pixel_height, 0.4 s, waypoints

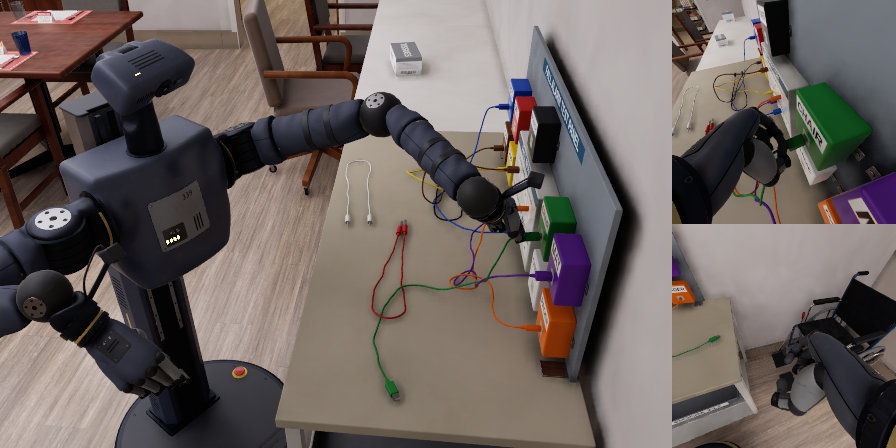R -276 715 648, 37 86 35, 69 -1 -72, 14, tips 17 26 106, 17 67 108, 7 43 75, -10 40 66, -21 39 60. L 354 754 1013, 50 86 -7, -13 -1 -99, 0, tips 17 -44 105, 19 -54 106, 7 -45 63, -10 -43 56, -22 -42 51. Base. Camera 941, -2 57 82, 100 4 0

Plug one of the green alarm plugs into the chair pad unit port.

R175369226500500500499t500500500i499500500m500500500r500500500l500500500 L530239182500500500501t507472473i508531473m500500500r499500500l500500500 B500500500
